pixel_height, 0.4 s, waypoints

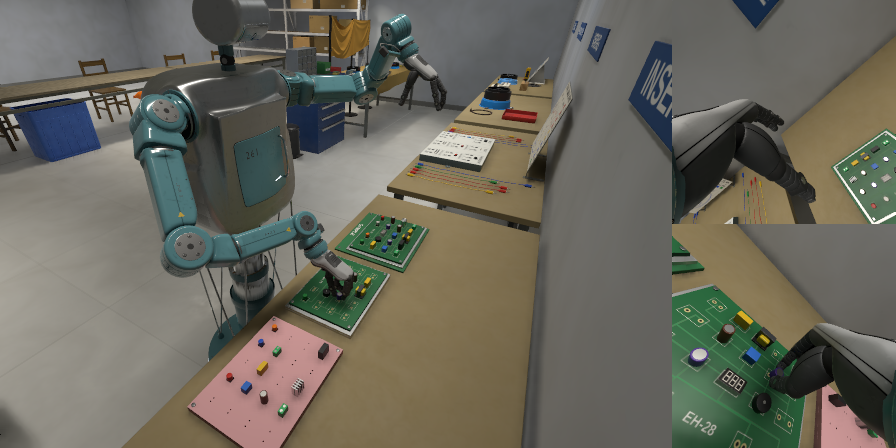R 17 653 678, 3 100 -4, 86 -4 -51, 4, tips 15 32 124, 16 59 126, 7 45 65. L 261 233 1069, 0 100 0, -88 0 48, 96, tips 15 12 123, 21 -106 124, 4 -106 125. Base. Camera 682, 1 53 85, 100 -1 0

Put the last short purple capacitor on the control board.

R338297016500500500496t501507498i501494498m500500500 L419103448500500500500 B500500500
